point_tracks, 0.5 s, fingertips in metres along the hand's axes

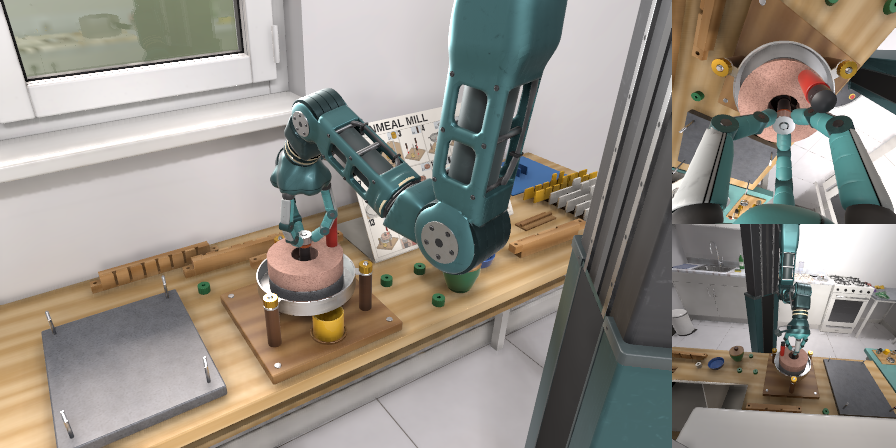R -56 17 917, 2 87 50, 52 42 -75, 20, tips 0 -18 151, 16 9 152, -16 9 151. Base. Camera 633, -2 -87 -50
0: (299.6, 169.6, 0.858)
1: (297.7, 228.0, 0.932)
2: (308.6, 237.9, 0.902)
3 thumb: (0.000, -0.018, 0.151)
4 index: (0.016, 0.009, 0.152)
5 middle: (-0.016, 0.009, 0.151)
base: (0.000, 0.000, 0.000)

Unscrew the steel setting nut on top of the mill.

0: (299.5, 168.7, 0.856)
1: (296.9, 226.5, 0.933)
2: (309.3, 238.0, 0.899)
3 thumb: (0.000, -0.022, 0.152)
4 index: (0.018, 0.011, 0.152)
5 middle: (-0.019, 0.011, 0.152)
